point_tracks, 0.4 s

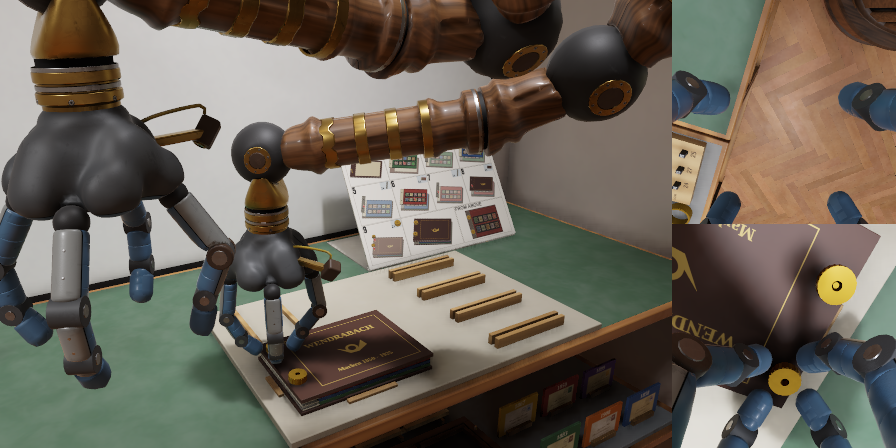R -90 173 842, 2 94 34, -99 7 -13, 34, tips 0 -27 178, 27 0 179, 0 27 178, -27 0 179. L -183 82 483, 3 94 34, 100 -5 6, 114, tips 0 67 179, 66 0 179, 0 -66 179, -66 0 179. Base. Camera 506, -2 -94 -34
0: (269.0, 266.1, 0.801)
1: (291.9, 338.8, 0.846)
2: (255.2, 342.2, 0.839)
3: (0.000, -0.027, 0.178)
4: (0.027, 0.000, 0.179)
5: (0.000, 0.027, 0.178)
6: (-0.027, 0.000, 0.179)
10: (95.1, 182.7, 0.442)
11: (199.0, 315.2, 0.486)
12: (37.6, 324.2, 0.479)
13: (0.000, 0.067, 0.179)
14: (0.066, 0.000, 0.179)
15: (0.000, -0.066, 0.179)
16: (-0.066, 0.000, 0.179)
base: (0.000, 0.000, 0.000)

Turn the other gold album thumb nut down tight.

0: (268.5, 266.0, 0.802)
1: (285.0, 332.4, 0.863)
2: (261.5, 349.1, 0.821)
4: (0.027, -0.001, 0.179)
10: (95.2, 182.7, 0.442)
11: (199.0, 315.4, 0.486)
12: (37.4, 324.2, 0.478)
14: (0.067, 0.000, 0.179)
